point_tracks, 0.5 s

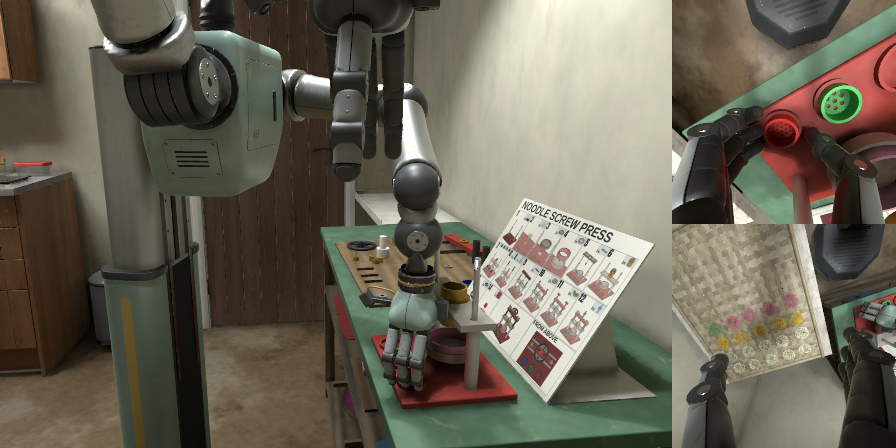R 19 -60 394, 1 97 22, 15 -22 96, 126, tips 0 -75 145, 23 74 147, 0 74 147, -23 74 147. L 129 247 847, -1 98 21, 46 -18 87, 48, tips 0 34 145, 23 -32 146, 0 -32 147, -23 -32 146. Base. Camera 469, -1 -98 -22
0: (359.7, -18.8, 0.367)
1: (346.6, 155.2, 0.324)
2: (367.2, 140.7, 0.464)
3: (0.000, -0.075, 0.145)
4: (0.023, 0.074, 0.147)
5: (0.000, 0.074, 0.147)
6: (-0.023, 0.074, 0.147)
10: (414.4, 302.2, 0.822)
11: (417.8, 361.0, 0.877)
12: (404.4, 378.4, 0.818)
13: (0.000, 0.034, 0.145)
14: (0.023, -0.032, 0.146)
15: (0.000, -0.032, 0.147)
16: (-0.023, -0.032, 0.146)
base: (0.000, 0.000, 0.000)

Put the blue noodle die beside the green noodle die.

0: (359.7, -18.6, 0.367)
1: (346.6, 155.3, 0.323)
2: (367.2, 140.9, 0.464)
10: (405.9, 266.0, 0.856)
11: (410.1, 323.9, 0.913)
12: (396.6, 339.4, 0.851)
13: (0.000, 0.036, 0.145)
14: (0.023, -0.034, 0.146)
15: (0.000, -0.034, 0.147)
16: (-0.023, -0.034, 0.146)
